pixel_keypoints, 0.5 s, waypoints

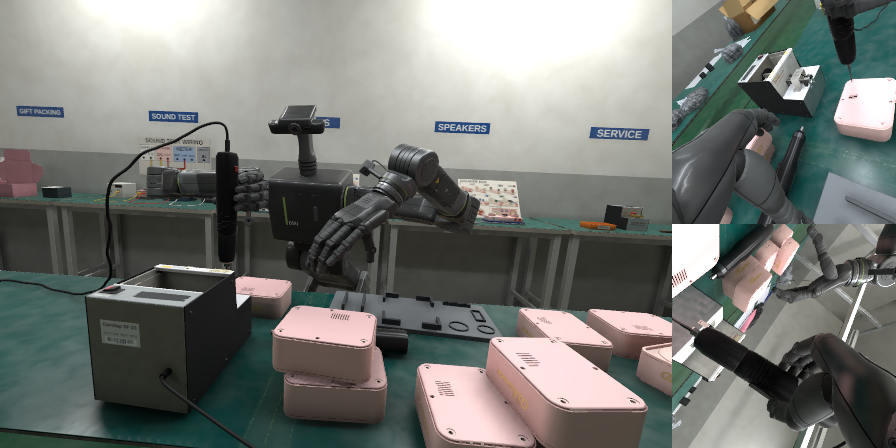R -213 -43 627, -40 20 -89, 91 14 -38, 37, tips 15 23 124, 21 75 125, 3 76 125, -12 76 121, -28 73 109. L 12 69 585, -21 95 24, 78 1 62, 96, tips 15 22 118, 21 -115 119, 4 -116 120, -13 -116 117, -29 -113 96. Base. Camera 303, 5 -98 -17

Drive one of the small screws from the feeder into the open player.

R428460502384470498400475507t502537486i499477494m500489498r501495499l501496500 L520461500t500499500i500501500m500500500r500500500l500499499 B500500500
